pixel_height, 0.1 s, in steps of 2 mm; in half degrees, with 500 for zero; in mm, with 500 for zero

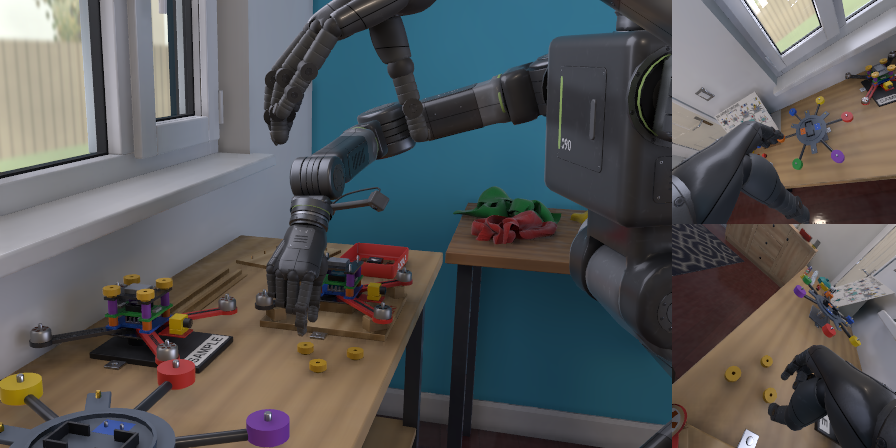R -36 381 982, 0 100 1, -25 1 -97, 24, tips 16 20 125, 15 73 125, 6 44 74, -10 41 65, -21 39 60. L 13 58 595, 0 100 0, 100 0 8, 96, tips 15 12 123, 21 -106 124, 4 -106 125, -13 -107 122, -28 -104 102. Camera 1194, 0 23 97, 100 -2 0

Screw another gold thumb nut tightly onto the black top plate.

R305324402499501500499t500500500i500500500m500499500r500499501l500500500 L349126568500500500500
